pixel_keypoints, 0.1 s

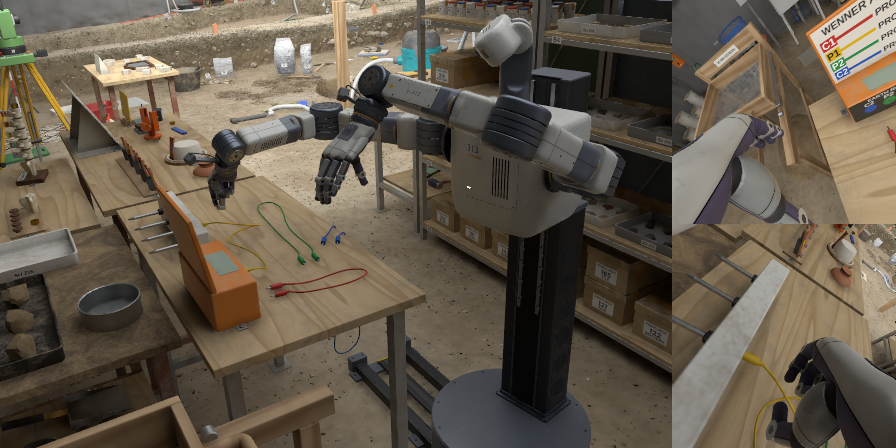R -333 -42 1814, 1 95 30, -40 -27 87, 13, tips 17 27 107, 17 67 108, 6 43 74, -10 40 66, -21 39 59. L 13 -75 1337, 7 91 42, 78 -31 55, 96, tips 15 12 123, 21 -106 124, 4 -106 125, -13 -107 122, -28 -104 102. Base. Camera 1600, -7 -91 -42

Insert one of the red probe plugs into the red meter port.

R380415500385480496380473504t500485514i500518515m500508526r500500500l500500500 L502363500 B500500500
